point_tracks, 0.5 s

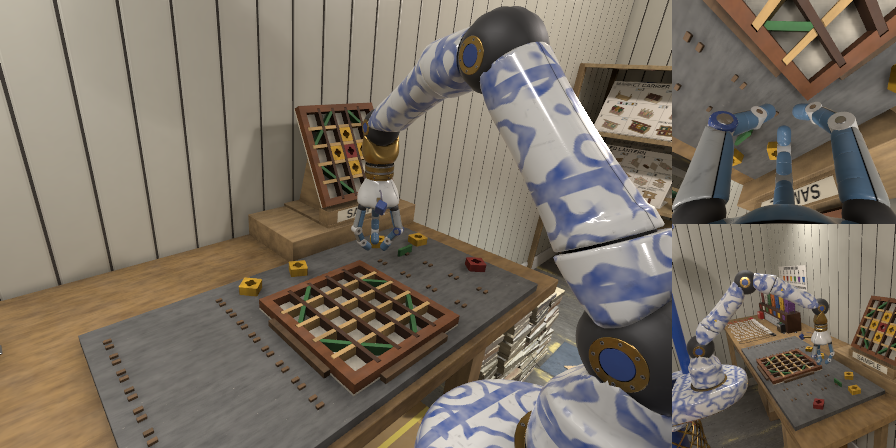R 88 40 855, -1 92 39, -84 -22 49, 24, tips 0 -20 146, 17 10 146, -17 10 147. Base. Camera 452, 4 -92 -39
0: (377.3, 189.5, 0.808)
1: (383.6, 243.4, 0.844)
2: (366.0, 238.7, 0.866)
3: (0.000, -0.020, 0.146)
4: (0.017, 0.010, 0.146)
5: (-0.017, 0.010, 0.147)
base: (0.000, 0.000, 0.000)

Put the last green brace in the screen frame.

0: (405.5, 185.2, 0.875)
1: (407.3, 236.3, 0.908)
2: (392.6, 230.4, 0.936)
3: (0.000, -0.020, 0.147)
4: (0.017, 0.009, 0.146)
